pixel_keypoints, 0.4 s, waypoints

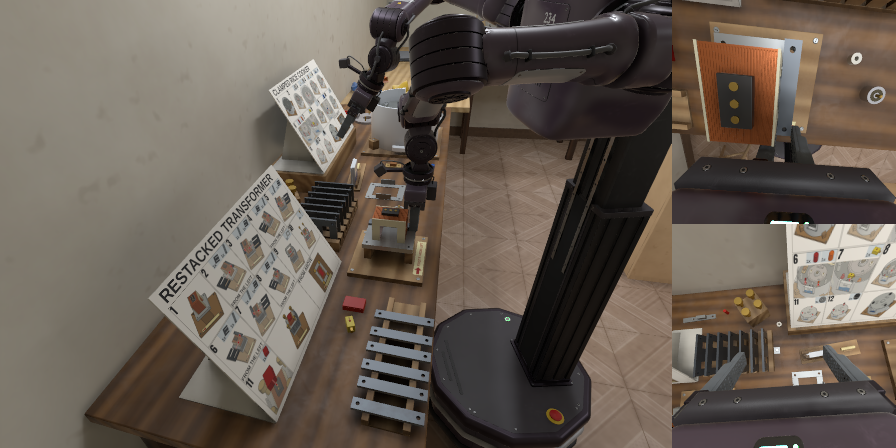R 32 -283 1078, -43 66 62, 27 -56 78, 110. L 194 -3 931, 6 82 57, 26 -56 78, 19. Base. Camera 629, -6 -82 -57

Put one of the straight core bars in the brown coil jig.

R530297500 L580433501577488507576507494 B500500500
